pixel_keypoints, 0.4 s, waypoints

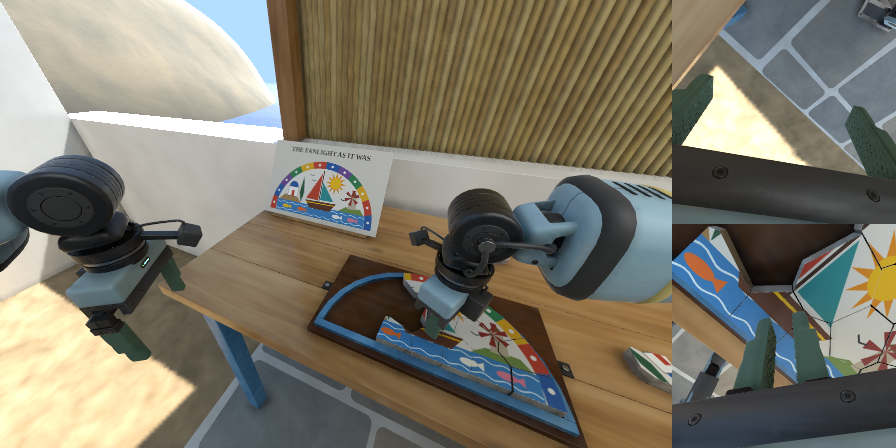R 173 174 384, 0 83 55, 79 -33 51, 16. L -277 142 354, 0 84 55, 16 54 -83, 110. Base. Camera 424, 0 -84 -55

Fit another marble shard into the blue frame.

R706584473650666483689653468 L284547501301695501342586501 B500500500
